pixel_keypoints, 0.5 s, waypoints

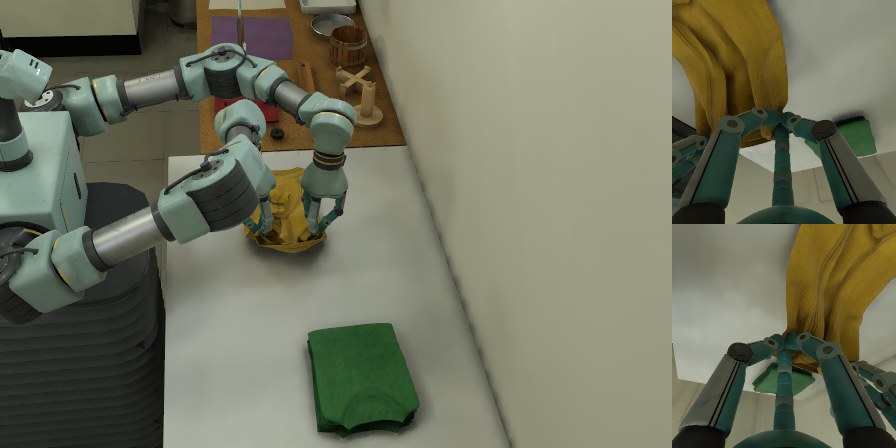R -157 5 1479, 9 81 59, 99 -15 6, 2, tips 0 -8 148, 8 4 147, -9 6 148. L -36 4 1492, -13 82 55, 98 1 21, 2, tips 0 4 147, 11 -7 144, -8 -7 147. Base. Camera 1995, 6 -70 -71

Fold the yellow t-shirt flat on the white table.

R413416504414492502431489502t500519489i478488485m524485483 L488414504488490502474489501t500482489i485510490m523515483 B500500500
